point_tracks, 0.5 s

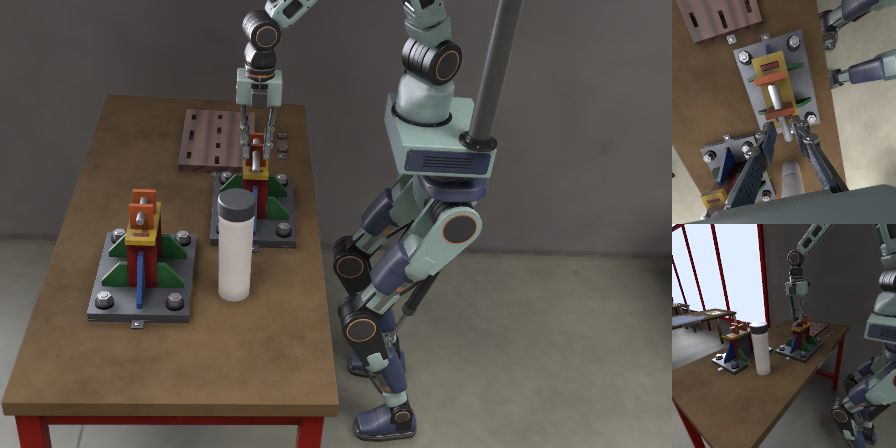R -178 -170 1776, -10 80 59, 99 3 12, 30. Base. Camera 1839, 10 -82 -56
0: (257.7, 99.6, 1.705)
1: (244.4, 147.0, 1.773)
2: (266.8, 147.9, 1.779)
base: (0.000, 0.000, 0.000)

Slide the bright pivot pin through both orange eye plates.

0: (257.2, 114.7, 1.677)
1: (243.9, 157.9, 1.757)
2: (266.5, 158.7, 1.763)
